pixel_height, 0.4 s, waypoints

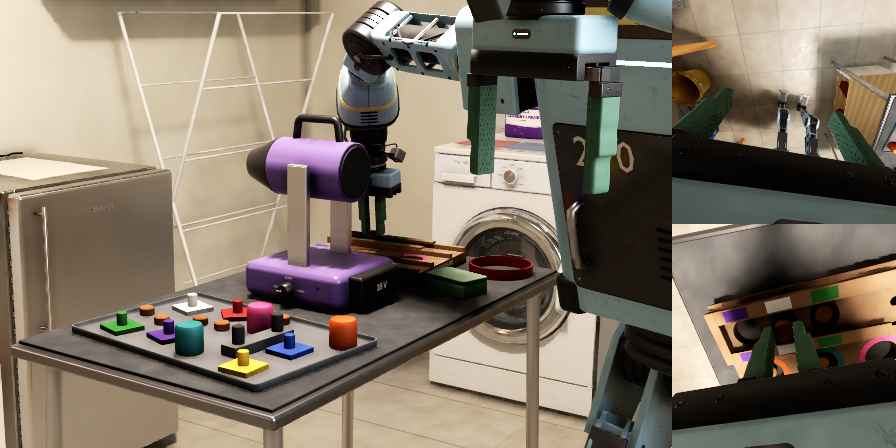R 76 426 2055, 6 99 10, 86 0 -50, 22. L 162 124 839, 0 100 0, -61 0 79, 110. Base. Camera 483, 0 20 98, 100 0 0

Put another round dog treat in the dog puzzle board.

R372236039501500500493 L535167360 B500500500
